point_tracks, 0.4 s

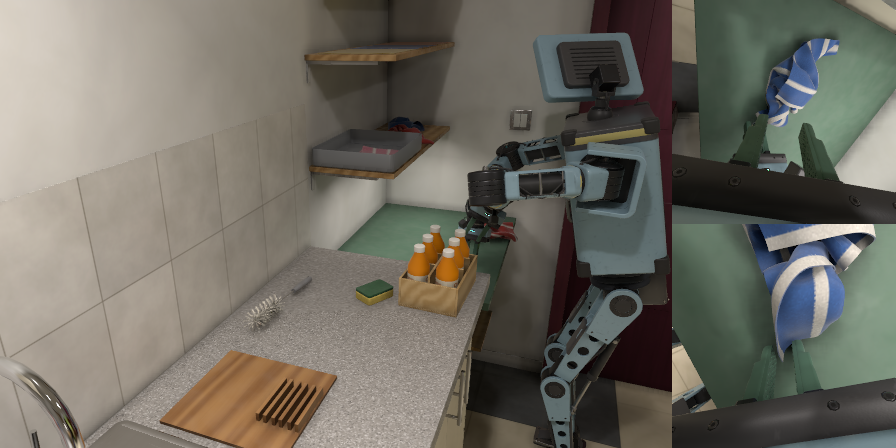R 498 128 1965, -13 98 15, -82 -19 54, 20. L 465 35 1789, -31 73 61, -86 -49 14, 36. Base. Camera 1659, -2 -93 -36
0: (474.2, 225.9, 1.947)
1: (473.9, 258.6, 1.954)
2: (463.7, 256.2, 1.976)
10: (489.7, 207.0, 1.716)
11: (464.8, 229.3, 1.793)
12: (479.7, 237.4, 1.785)
base: (0.000, 0.000, 0.000)

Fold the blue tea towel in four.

0: (474.3, 225.8, 1.947)
1: (472.4, 258.2, 1.957)
2: (465.2, 256.5, 1.972)
